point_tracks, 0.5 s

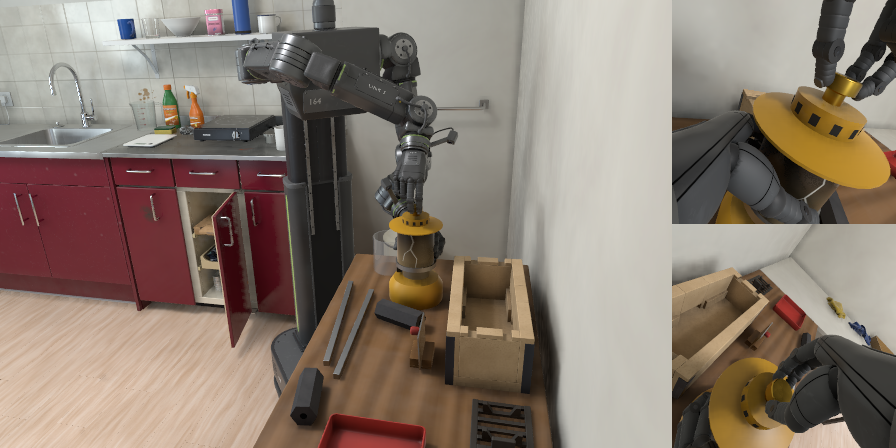R 173 -38 1156, 5 93 37, -28 37 -89, 19, tips 13 25 103, 20 56 105, 5 57 105, -8 33 52, -17 33 47. L 178 53 1197, -28 76 -59, -93 -8 35, 75, tips 13 4 104, 18 -83 105, 4 -83 105, -10 -81 102, -24 -79 90. Base. Camera 624, -5 -93 -37
0: (416.1, 150.5, 1.111)
1: (417.1, 202.1, 1.173)
2: (414.4, 208.3, 1.138)
3: (0.013, 0.025, 0.103)
4: (0.020, 0.056, 0.105)
5: (0.005, 0.057, 0.105)
6: (-0.008, 0.033, 0.052)
7: (-0.017, 0.033, 0.047)
10: (425.2, 206.8, 1.268)
11: (394.6, 244.8, 1.213)
12: (436.6, 248.7, 1.180)
13: (0.013, 0.004, 0.104)
14: (0.018, -0.083, 0.105)
15: (0.004, -0.083, 0.105)
16: (-0.010, -0.081, 0.102)
17: (-0.024, -0.079, 0.090)
base: (0.000, 0.000, 0.000)

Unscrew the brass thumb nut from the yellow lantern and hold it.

0: (415.7, 151.2, 1.112)
1: (414.5, 204.0, 1.168)
2: (416.3, 207.8, 1.145)
3: (0.016, 0.057, 0.088)
4: (0.017, 0.037, 0.098)
5: (0.005, 0.039, 0.097)
6: (-0.008, 0.033, 0.049)
7: (-0.018, 0.034, 0.044)
10: (425.1, 207.7, 1.268)
11: (397.7, 246.1, 1.212)
12: (433.0, 249.4, 1.184)
13: (0.009, -0.013, 0.106)
14: (0.017, -0.074, 0.107)
15: (0.004, -0.078, 0.106)
16: (-0.010, -0.077, 0.102)
